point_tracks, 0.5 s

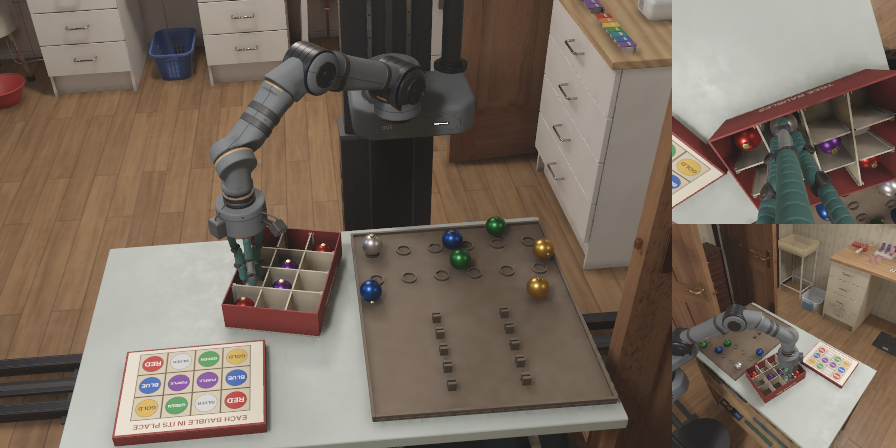R -180 109 1677, 5 79 61, -22 -59 78, 22. Base. Camera 1164, -4 -79 -61
0: (243.5, 229.9, 1.604)
1: (251.6, 280.7, 1.660)
2: (249.0, 267.9, 1.693)
base: (0.000, 0.000, 0.000)

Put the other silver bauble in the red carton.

0: (245.0, 218.6, 1.590)
1: (253.2, 270.2, 1.647)
2: (250.5, 257.6, 1.680)
